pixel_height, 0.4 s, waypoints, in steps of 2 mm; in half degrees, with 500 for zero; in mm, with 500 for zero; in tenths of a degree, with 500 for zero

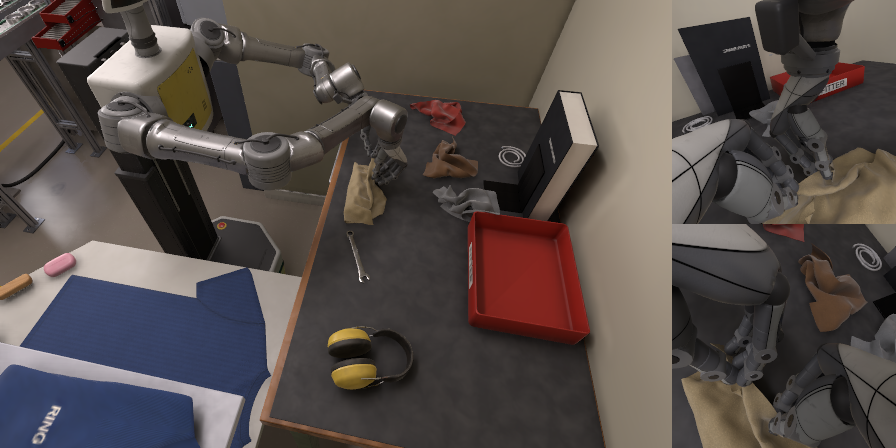R 121 845 860, -47 87 -12, 82 48 31, 0, tips 17 44 135, 25 55 136, 6 52 136, -11 52 132. L 105 811 930, -8 91 -40, -94 6 33, 0, tips 18 -47 134, 24 -57 135, 7 -57 134, -11 -53 131. Base. Camera 1820, -1 78 62, 100 1 0

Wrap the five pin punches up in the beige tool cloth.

R376174490502502498500t502519492i497487495m500493496r500500500 L371152505t500494498i499505498m500500500r500500500 B500500500
